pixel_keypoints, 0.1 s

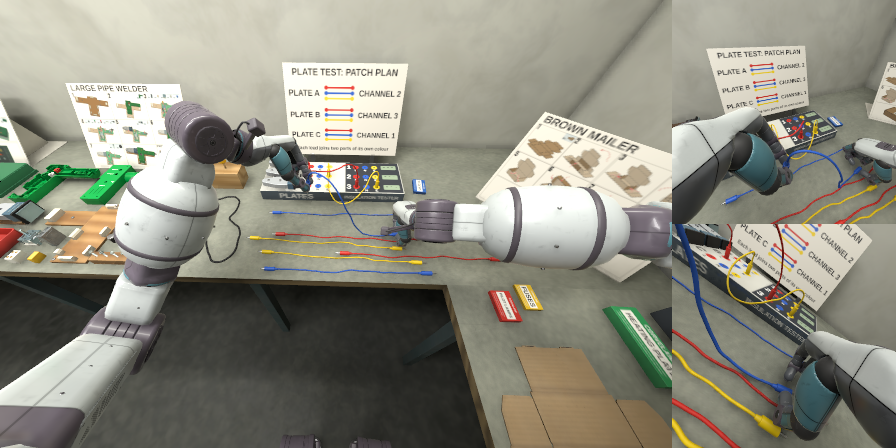R 196 30 710, 4 59 81, 3 -81 59, 9, tips 24 38 132, 26 79 135, 9 55 85. L -78 -107 573, 50 62 60, -17 75 -64, 0, tips 21 -44 153, 24 -70 155, 9 -55 79. Base. Camera 1352, 0 -63 -78

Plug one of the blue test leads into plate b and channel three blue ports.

R568477500561521496560505504t500499500i500501500m500499507 Lt502484495i502515495m500500500 B500500500
